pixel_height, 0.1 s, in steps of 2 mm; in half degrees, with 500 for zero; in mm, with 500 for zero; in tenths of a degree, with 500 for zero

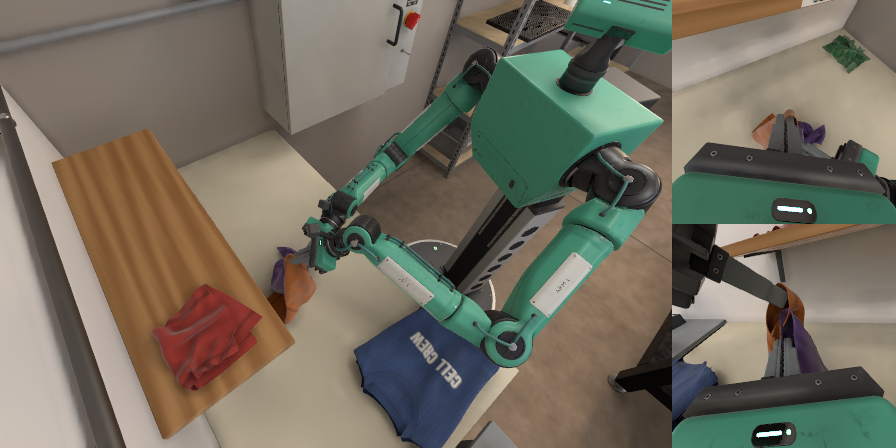R -48 785 433, -51 20 -84, -85 0 52, 3. L -66 723 404, -75 66 5, 6 0 100, 2. Base. Camera 1776, 4 81 58, 100 -5 0

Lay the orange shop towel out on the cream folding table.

R303260495500500500498 L295258527500500500515 B500500500
